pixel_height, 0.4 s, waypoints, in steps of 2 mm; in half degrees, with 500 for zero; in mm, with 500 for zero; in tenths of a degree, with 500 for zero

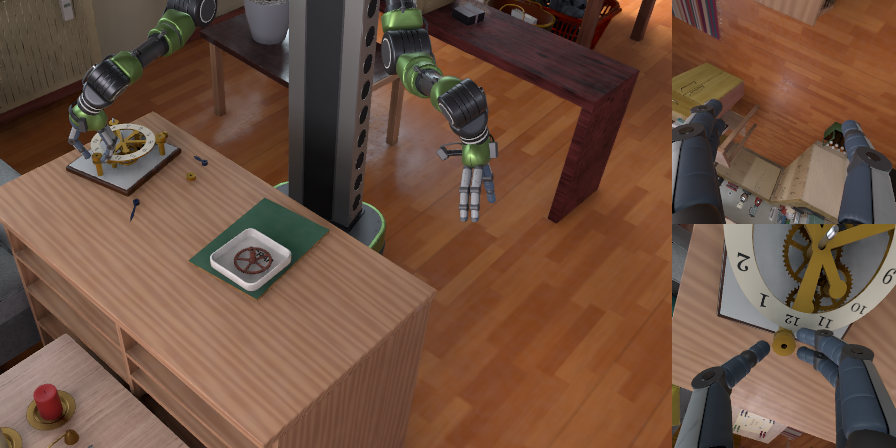R -561 1187 1558, 1 100 1, 100 -1 -6, 29, tips 0 -24 145, 12 22 147, -12 21 146. L 349 1016 1205, 15 88 -45, 49 33 81, 126, tips 0 75 145, 12 -74 147, -12 -74 147. Base. Camera 2073, 3 67 74, 100 -4 0

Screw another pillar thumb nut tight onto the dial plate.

R095154443500403500490t500505501i500494500m500495501 L480204528500500500500 B500500500
